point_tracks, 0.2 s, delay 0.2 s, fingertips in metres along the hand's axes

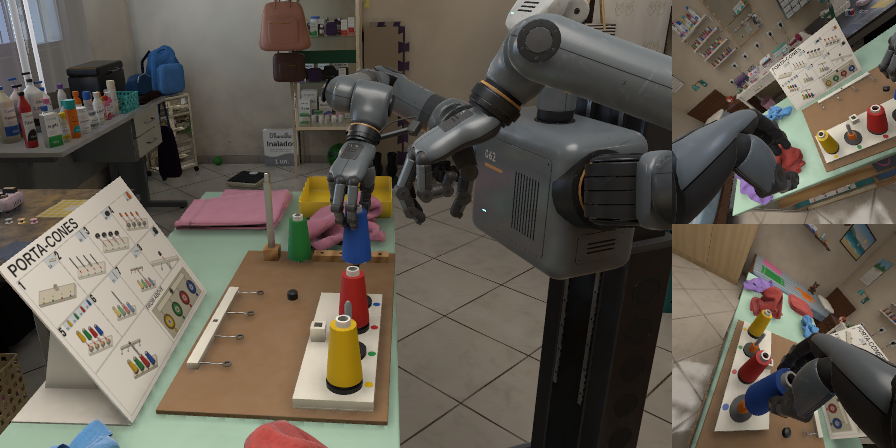R 37 -14 1134, 2 94 35, -50 31 -80, 35, tips 17 20 124, 26 72 125, 6 71 125, -14 43 56. L 132 -21 799, 3 93 37, 100 -6 7, 34, tips 17 -21 124, 26 -72 124, 6 -73 125, -13 -40 66. Camera 623, -3 -93 -37
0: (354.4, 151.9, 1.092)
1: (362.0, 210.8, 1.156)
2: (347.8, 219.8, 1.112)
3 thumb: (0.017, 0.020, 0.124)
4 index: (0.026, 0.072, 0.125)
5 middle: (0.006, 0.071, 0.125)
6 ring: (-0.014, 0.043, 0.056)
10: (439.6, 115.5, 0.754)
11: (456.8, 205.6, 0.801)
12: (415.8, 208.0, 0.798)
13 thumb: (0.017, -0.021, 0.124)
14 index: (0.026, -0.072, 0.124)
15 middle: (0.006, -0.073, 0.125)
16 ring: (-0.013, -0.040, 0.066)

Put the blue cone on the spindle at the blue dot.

0: (355.1, 178.4, 1.110)
1: (360.7, 236.2, 1.169)
2: (350.5, 243.4, 1.136)
3 thumb: (0.019, 0.040, 0.120)
4 index: (0.025, 0.062, 0.123)
5 middle: (0.006, 0.061, 0.122)
6 ring: (-0.013, 0.042, 0.056)
10: (439.6, 115.4, 0.755)
11: (456.9, 205.6, 0.801)
12: (415.9, 207.9, 0.798)
16 ring: (-0.013, -0.041, 0.066)
